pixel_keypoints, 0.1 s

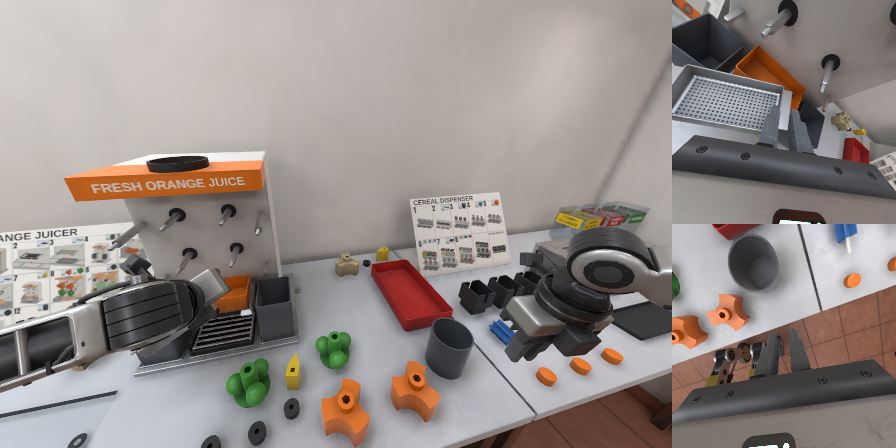R 310 214 375, -2 83 55, 100 -4 9, 15. L -253 142 453, -19 20 96, 79 -55 27, 14. Base. Camera 544, 0 -91 -42

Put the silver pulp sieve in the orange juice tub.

R723622499 L361608539390595524380601533 B500500500
